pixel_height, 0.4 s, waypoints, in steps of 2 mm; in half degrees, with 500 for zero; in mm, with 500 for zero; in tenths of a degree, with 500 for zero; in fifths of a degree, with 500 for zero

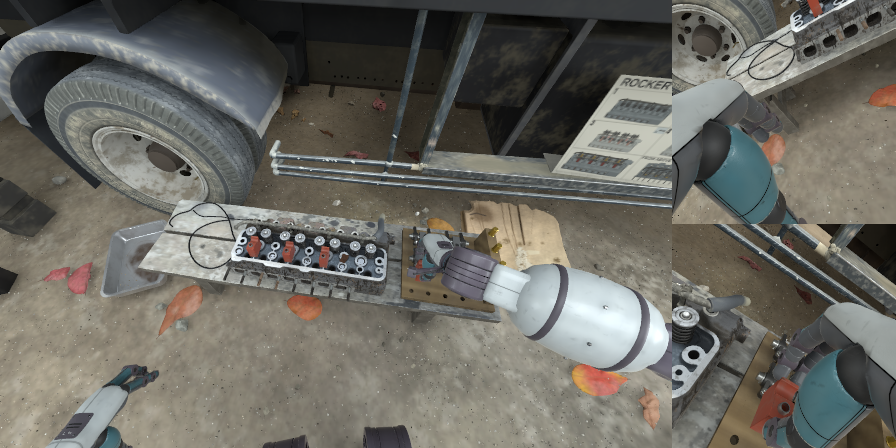R 253 678 323, 1 100 0, 17 0 99, 43, tips 21 26 153, 34 89 154, 9 89 154. L -431 695 -19, 0 100 0, 10 0 -100, 119, tips 21 13 152, 30 -130 154, 6 -130 154. Base. Head -6 55. Camera 1188, 0 82 57, 100 0 0

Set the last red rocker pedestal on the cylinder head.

R390257256500500500484t502528493i498486497m500487496 L137412247500500500500 B500500500
